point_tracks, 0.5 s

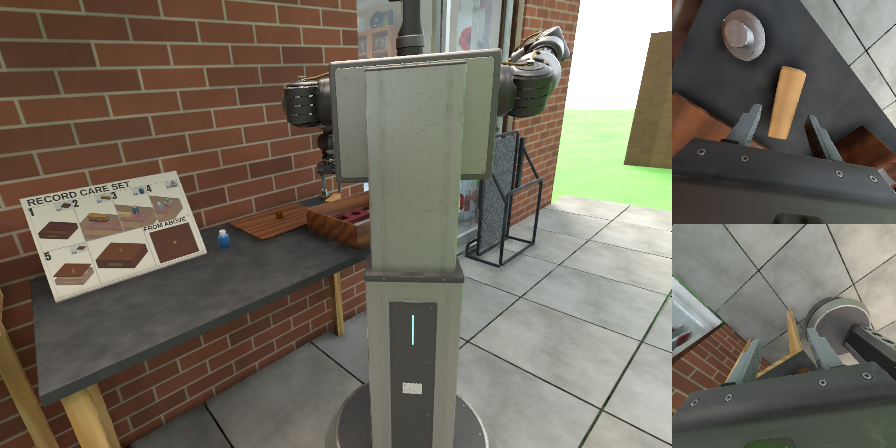R 504 -215 1371, 7 94 35, 27 32 -91, 62. L -17 -154 1608, 7 94 35, 94 6 -34, 62. Base. Camera 491, -7 -94 -35
0: (470.4, 133.6, 1.329)
1: (462.1, 164.2, 1.408)
2: (475.2, 168.0, 1.334)
10: (329.2, 161.2, 1.567)
11: (339.9, 188.4, 1.594)
12: (322.7, 188.0, 1.623)
base: (0.000, 0.000, 0.000)

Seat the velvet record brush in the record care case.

0: (470.6, 133.6, 1.329)
1: (462.2, 164.2, 1.408)
2: (475.3, 168.1, 1.333)
10: (329.4, 164.0, 1.570)
11: (340.1, 191.1, 1.597)
12: (322.9, 190.6, 1.626)
